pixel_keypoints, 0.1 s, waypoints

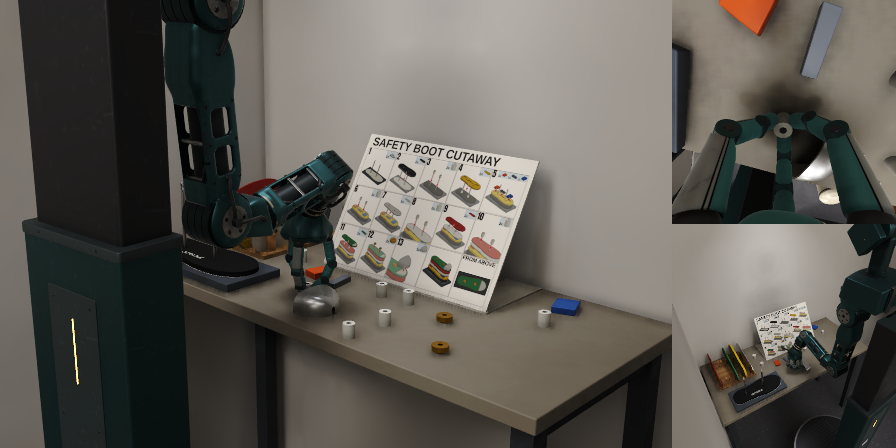R -55 116 1722, 0 96 27, 63 21 -74, 16, tips 0 -17 153, 14 8 153, -14 8 152. Base. Camera 662, 0 -96 -27

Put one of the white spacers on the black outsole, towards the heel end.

R469472496466560493473564500t500508496i490494495m509495495 B500500500
